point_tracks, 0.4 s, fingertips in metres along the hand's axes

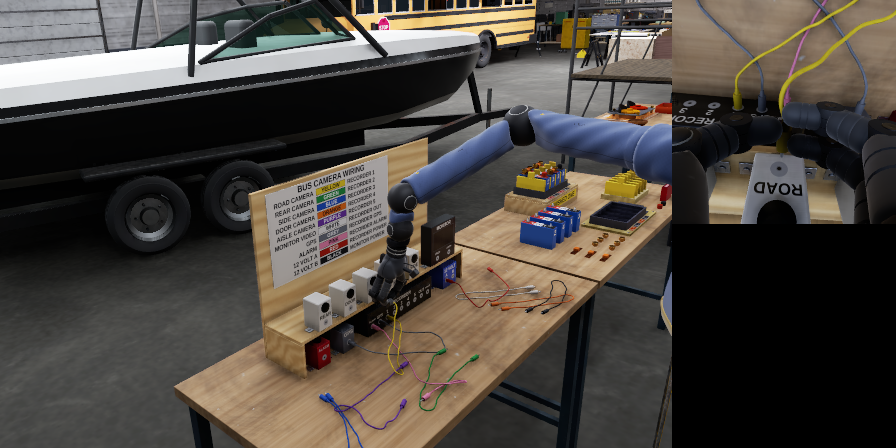R 162 244 1810, -10 88 47, -66 30 -69, 1, tips 0 -13 159, 15 8 158, -15 14 161. Base. Camera 1012, -5 -94 -35
0: (392.0, 268.5, 1.753)
1: (388.4, 298.9, 1.817)
2: (384.3, 301.6, 1.802)
3 thumb: (0.000, -0.013, 0.159)
4 index: (0.015, 0.008, 0.158)
5 middle: (-0.015, 0.014, 0.161)
base: (0.000, 0.000, 0.000)

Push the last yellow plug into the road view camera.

0: (390.1, 266.9, 1.758)
1: (386.4, 297.4, 1.821)
2: (382.6, 299.8, 1.808)
3 thumb: (0.000, 0.000, 0.150)
4 index: (0.015, -0.001, 0.154)
5 middle: (-0.015, 0.001, 0.153)
